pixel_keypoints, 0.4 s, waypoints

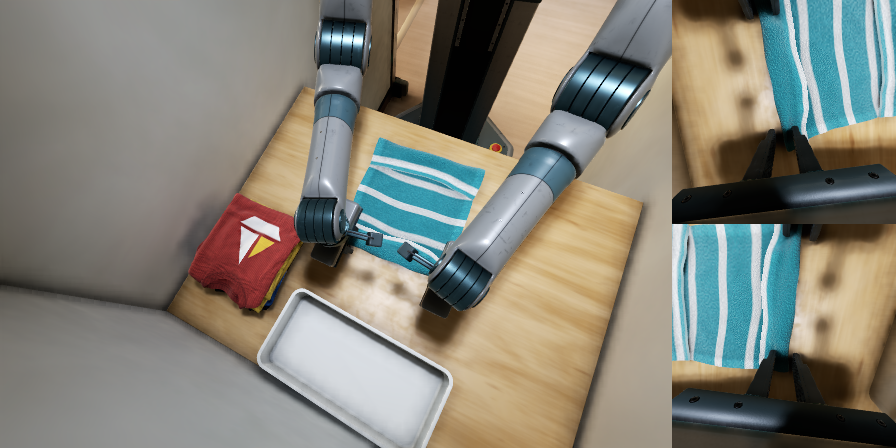R 35 40 824, 24 18 96, -42 91 -6, 30. L 220 118 772, 16 14 98, 42 -91 6, 30. Camera 812, -12 -32 -94

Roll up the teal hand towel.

R504515512519513510511537511 L606581512603566510596592511
